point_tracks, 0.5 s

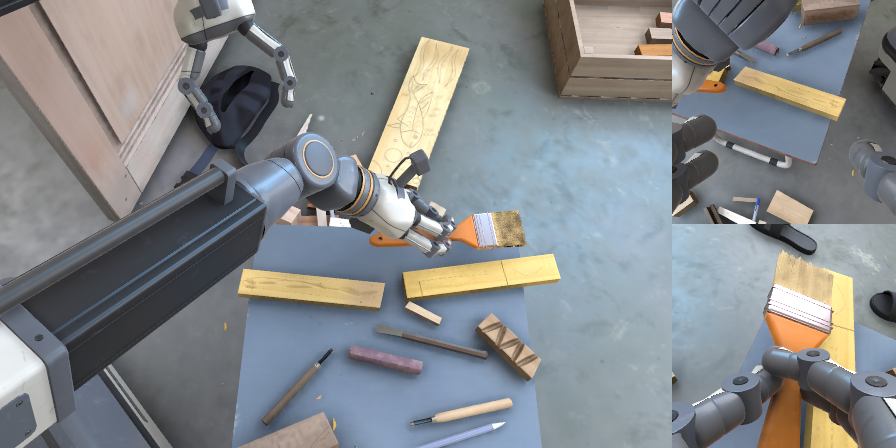R 144 5 768, 75 27 60, 30 67 -68, 0, tips 0 -9 143, 12 -4 141, -12 16 147. L -107 -142 691, 31 91 28, -94 33 -2, 78, tips 0 48 146, 12 -47 147, -12 -47 147. Camera 1015, 0 -45 -89
0: (378.6, 200.5, 0.696)
1: (438.0, 221.5, 0.775)
2: (444.2, 231.5, 0.761)
3: (0.000, -0.009, 0.143)
4: (0.012, -0.004, 0.141)
5: (-0.012, 0.016, 0.147)
10: (210.7, 6.7, 0.657)
11: (209.5, 119.5, 0.690)
12: (285.2, 93.4, 0.691)
13: (0.000, 0.048, 0.146)
14: (0.012, -0.047, 0.147)
15: (-0.012, -0.047, 0.147)

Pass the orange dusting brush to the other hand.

0: (365.7, 236.9, 0.656)
1: (413.6, 247.2, 0.753)
2: (424.1, 255.4, 0.741)
3: (0.000, 0.003, 0.138)
4: (0.012, -0.007, 0.140)
5: (-0.012, -0.004, 0.139)
10: (210.7, 6.8, 0.657)
11: (209.4, 119.6, 0.690)
12: (285.4, 93.4, 0.692)
